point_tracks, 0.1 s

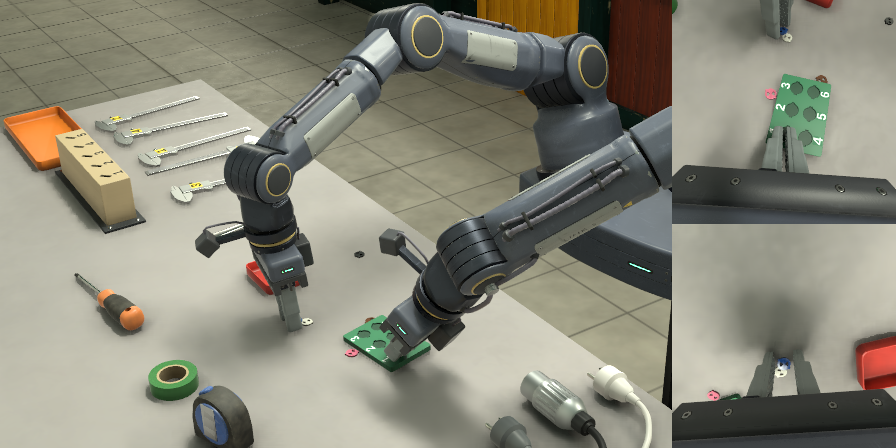R -63 127 1472, 16 86 49, -32 -42 85, 21. L 79 159 1368, -34 55 76, 68 -42 60, 3. Camera 805, -6 -88 -46
0: (272.8, 241.3, 1.413)
1: (293.6, 322.9, 1.454)
2: (285.0, 308.0, 1.489)
10: (435.2, 300.6, 1.276)
11: (402.5, 342.6, 1.375)
12: (390.7, 351.5, 1.361)

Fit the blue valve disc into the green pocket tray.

0: (272.9, 241.7, 1.413)
1: (293.6, 323.3, 1.454)
2: (285.0, 308.4, 1.489)
10: (435.1, 303.0, 1.278)
11: (403.5, 344.5, 1.377)
12: (390.1, 354.7, 1.361)
